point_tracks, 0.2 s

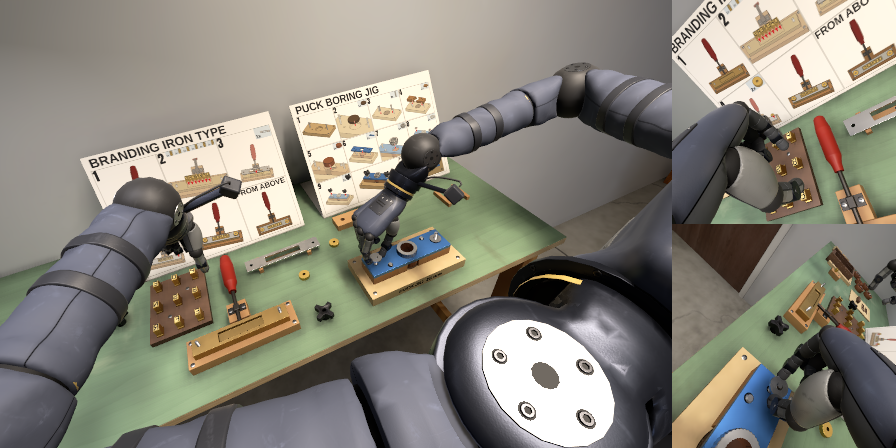R 82 65 666, 2 76 65, -83 37 -41, 9, tips 15 30 124, 15 63 125, 7 45 63, -10 42 56, -22 42 51. L -251 61 597, 9 74 67, 52 54 -66, 22, tips 15 -21 124, 15 -72 126, 6 -43 74, -10 -40 66, -22 -39 59. Base. Camera 1454, -9 -74 -67
0: (378.7, 208.7, 0.589)
1: (380.3, 251.8, 0.672)
2: (369.2, 257.7, 0.660)
3: (0.015, 0.030, 0.124)
4: (0.015, 0.063, 0.125)
5: (0.007, 0.045, 0.063)
6: (-0.010, 0.042, 0.056)
7: (-0.022, 0.042, 0.051)
10: (171.5, 205.8, 0.517)
11: (201.8, 263.0, 0.584)
12: (196.4, 249.4, 0.611)
13: (0.015, -0.021, 0.124)
14: (0.015, -0.072, 0.126)
15: (0.006, -0.043, 0.074)
16: (-0.010, -0.040, 0.066)
17: (-0.022, -0.039, 0.059)
base: (0.000, 0.000, 0.000)

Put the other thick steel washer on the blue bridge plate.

0: (378.9, 211.5, 0.592)
1: (378.8, 255.0, 0.674)
2: (371.3, 258.9, 0.666)
3: (0.017, 0.040, 0.122)
4: (0.017, 0.053, 0.123)
6: (-0.010, 0.042, 0.057)
7: (-0.021, 0.041, 0.051)
10: (171.7, 206.1, 0.517)
11: (202.0, 263.2, 0.584)
12: (196.6, 249.6, 0.611)
14: (0.015, -0.071, 0.126)
15: (0.006, -0.044, 0.074)
17: (-0.021, -0.039, 0.060)
